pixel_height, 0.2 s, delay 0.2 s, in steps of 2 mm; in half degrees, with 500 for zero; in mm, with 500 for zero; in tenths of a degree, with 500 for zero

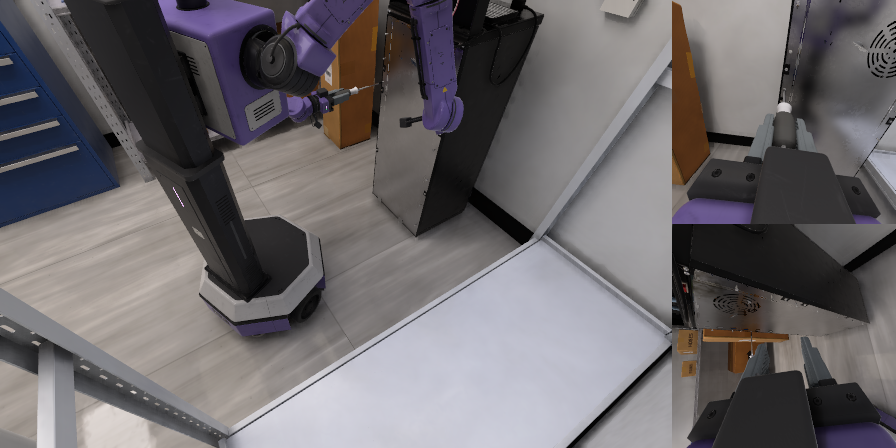R 280 504 844, 23 50 83, 39 74 -55, 47. L 14 640 1232, 86 0 51, 51 3 -86, 29. Base. Camera 1312, -2 76 65, 100 3 0

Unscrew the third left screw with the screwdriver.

R437113404 L343093337580500546490
